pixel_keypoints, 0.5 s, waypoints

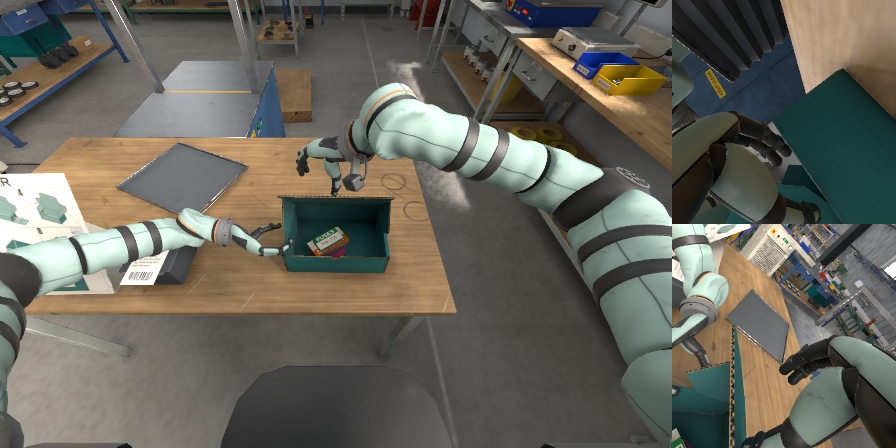R -34 -85 484, -14 52 84, -80 -56 22, 64, tips 13 1 105, 18 78 105, 3 77 106. L -132 27 616, 81 -30 50, -56 -66 51, 48, tips 13 -9 104, 17 -70 106, 3 -70 105. Base. Head 0 48. Camera 1406, 0 -61 -80

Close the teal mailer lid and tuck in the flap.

R488356500498450501466418498t501500499i499500500m500500500 L403540526444503520455527528t500500500i500500500m500500500 B500500500
